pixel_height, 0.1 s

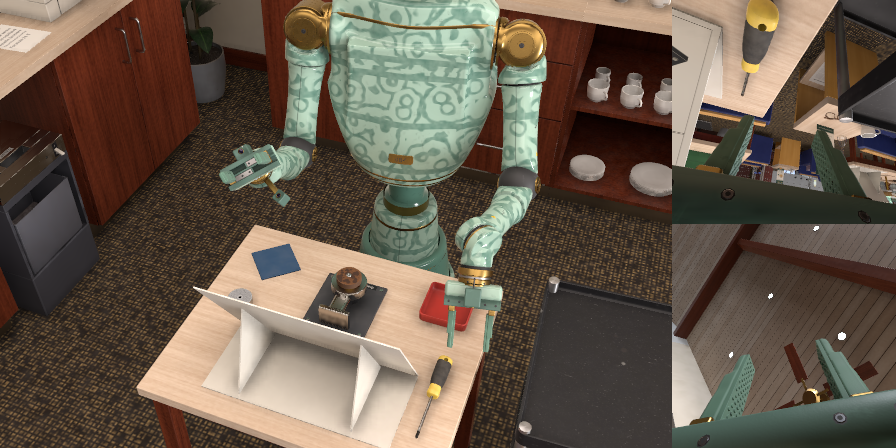R -195 879 1152, -7 -60 -79, 89 -40 23, 63. L 239 1212 999, -11 75 -65, 98 -3 -20, 59. Base. Camera 1342, -1 66 75, 100 2 0

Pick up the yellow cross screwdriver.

R234193409523497471495 L451341108517515499498 B500500500
